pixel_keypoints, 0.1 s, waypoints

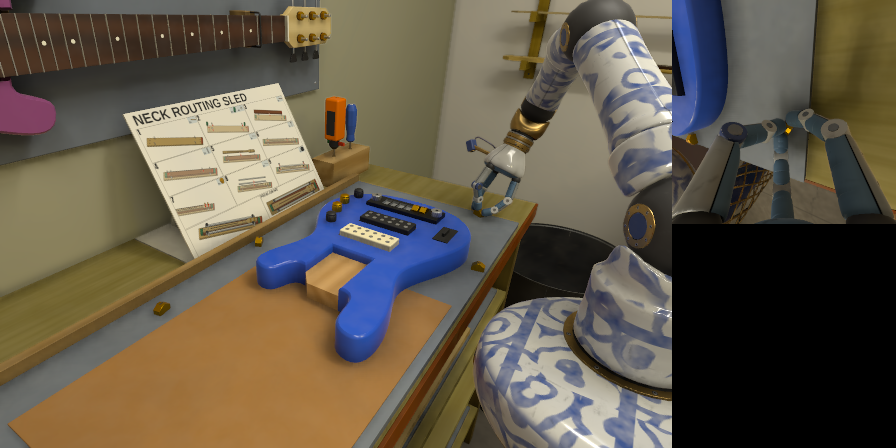R 332 -40 1030, -44 87 22, 79 27 54, 9, tips 0 -6 143, 15 2 146, -16 5 147. Base. Camera 459, 3 -89 -45

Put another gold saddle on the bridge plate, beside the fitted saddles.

R670398496640466499645470494t500500500i487498495m513497494 B500501500
